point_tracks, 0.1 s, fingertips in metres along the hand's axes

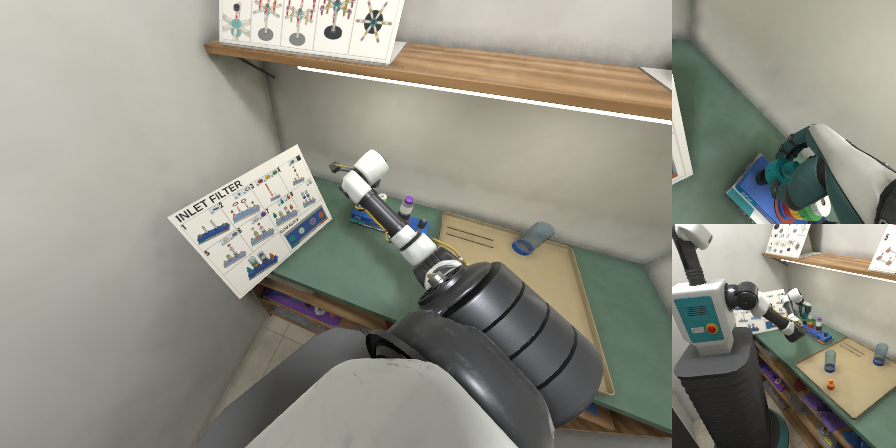R 96 -106 806, 0 64 77, 18 -76 63, 28, tips 15 24 124, 24 65 126, 6 67 125, -10 43 56, -22 42 51. Base. Head -38 50. Camera 669, 1 -63 -77
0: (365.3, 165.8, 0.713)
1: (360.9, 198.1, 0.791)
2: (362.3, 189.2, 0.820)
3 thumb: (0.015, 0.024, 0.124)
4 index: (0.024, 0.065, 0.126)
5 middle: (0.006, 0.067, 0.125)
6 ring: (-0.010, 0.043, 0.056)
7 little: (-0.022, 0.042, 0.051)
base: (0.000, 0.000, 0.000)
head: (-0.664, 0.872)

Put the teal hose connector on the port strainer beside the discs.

0: (364.7, 165.9, 0.713)
1: (360.9, 196.7, 0.796)
2: (361.8, 190.6, 0.816)
3 thumb: (0.016, 0.032, 0.123)
4 index: (0.023, 0.063, 0.124)
5 middle: (0.006, 0.062, 0.123)
6 ring: (-0.011, 0.043, 0.056)
